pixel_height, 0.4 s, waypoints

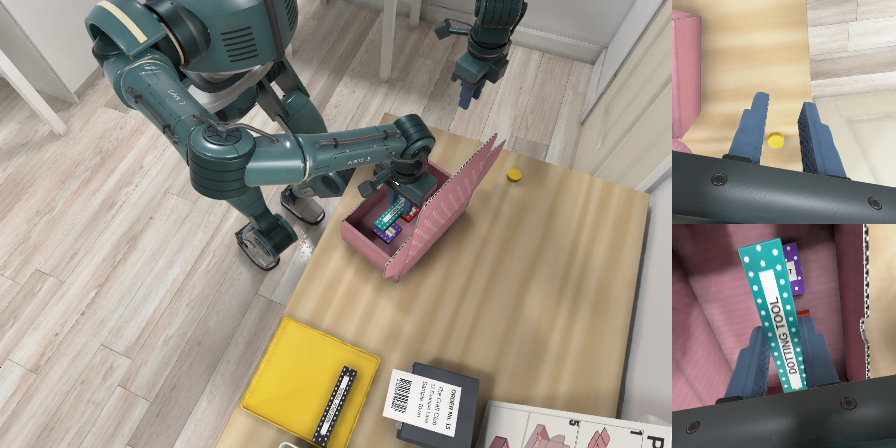R 99 792 460, 1 100 0, -73 0 69, 25. L 244 704 655, 0 100 1, 69 0 72, 26. Base. Camera 865, -3 88 47, 100 4 0

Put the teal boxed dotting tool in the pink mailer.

R398213032500500500475 L469097161 B500500500
